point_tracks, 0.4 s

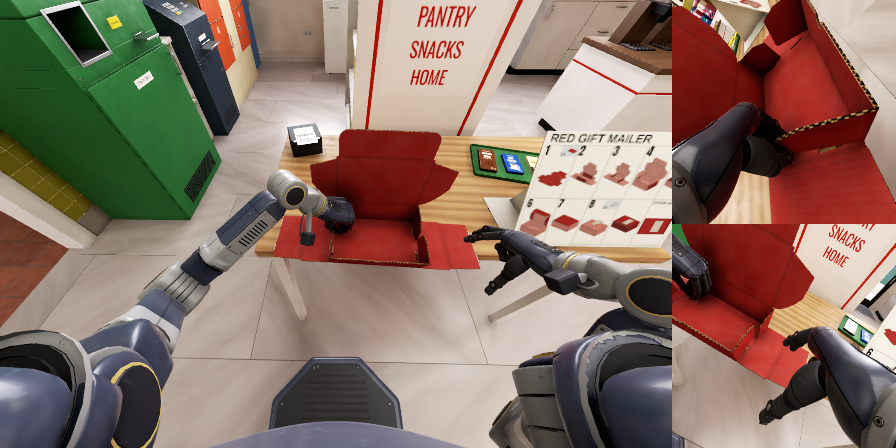R 312 84 483, -28 47 84, -5 -88 48, 96, tips 15 -11 124, 23 104 125, 6 105 125, -9 39 68, -21 39 60. L 9 18 654, -2 44 90, -99 13 -9, 0, tips 14 -38 124, 20 -51 124, 4 -51 125, -12 -52 121, -28 -51 109. Base. Head 0 52. Camera 1344, 0 -62 -79
0: (537.3, 238.7, 0.382)
1: (490.2, 289.2, 0.455)
2: (470.7, 237.5, 0.511)
3: (0.015, -0.011, 0.124)
4: (0.023, 0.104, 0.125)
5: (0.006, 0.105, 0.125)
6: (-0.009, 0.039, 0.068)
7: (-0.021, 0.039, 0.060)
10: (339.8, 208.6, 0.547)
11: (334.7, 229.5, 0.653)
12: (341.4, 228.6, 0.655)
13: (0.014, -0.038, 0.124)
14: (0.020, -0.051, 0.124)
15: (0.004, -0.051, 0.125)
16: (-0.012, -0.052, 0.121)
17: (-0.028, -0.051, 0.109)
base: (0.000, 0.000, 0.000)
head: (-0.002, 0.908)

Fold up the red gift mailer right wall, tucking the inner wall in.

0: (552.3, 275.3, 0.384)
1: (498.7, 304.2, 0.482)
2: (480.7, 256.3, 0.507)
3: (0.015, -0.002, 0.125)
4: (0.023, 0.098, 0.126)
5: (0.006, 0.100, 0.125)
6: (-0.010, 0.040, 0.066)
7: (-0.021, 0.039, 0.059)
10: (339.7, 210.8, 0.554)
11: (334.4, 231.4, 0.661)
12: (341.1, 230.5, 0.663)
13: (0.016, -0.051, 0.120)
14: (0.020, -0.047, 0.123)
15: (0.004, -0.046, 0.123)
head: (-0.004, 0.906)
